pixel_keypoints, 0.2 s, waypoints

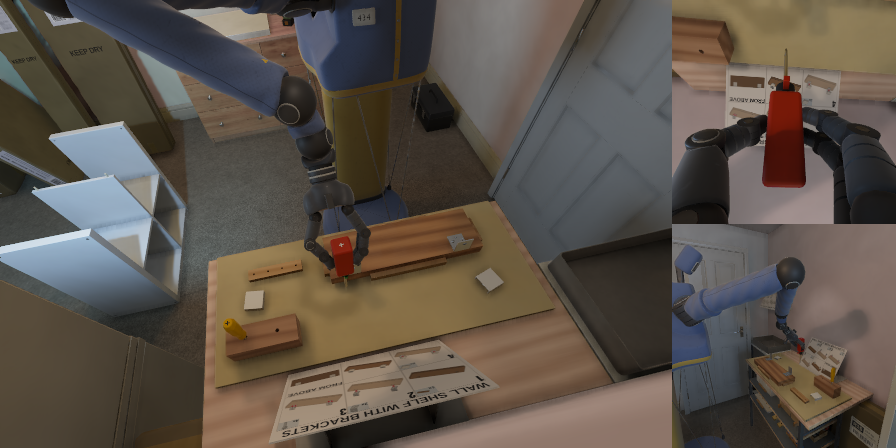R 14 77 708, 23 96 19, 97 -24 5, 36, tips 0 -29 175, 15 29 177, -15 29 177. Camera 914, -7 -57 -82

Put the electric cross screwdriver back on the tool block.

R471487484475568484493561482t500528489i500477492m500478493
